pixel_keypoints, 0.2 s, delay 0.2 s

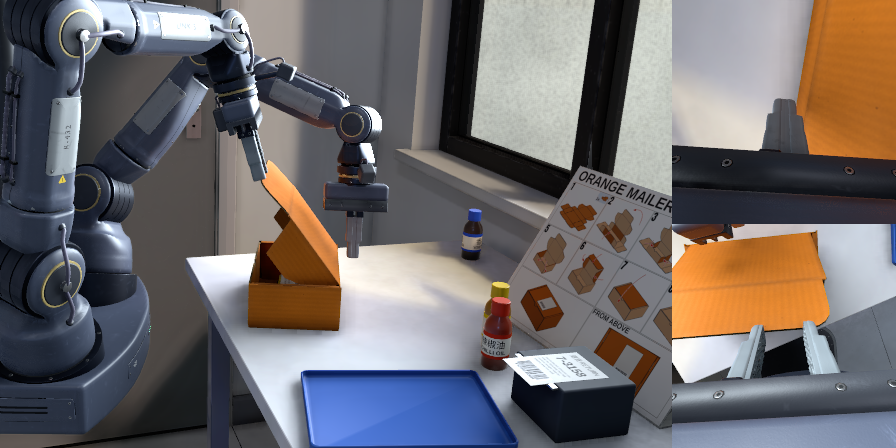R -126 -88 1274, 24 93 28, 2 28 -96, 36. L 30 48 1387, -5 99 12, -100 -4 -8, 0. Base. Camera 1328, 5 -96 -28

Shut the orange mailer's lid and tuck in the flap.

R403314500424414502422426498 L511471474502572473513574472 B500500500
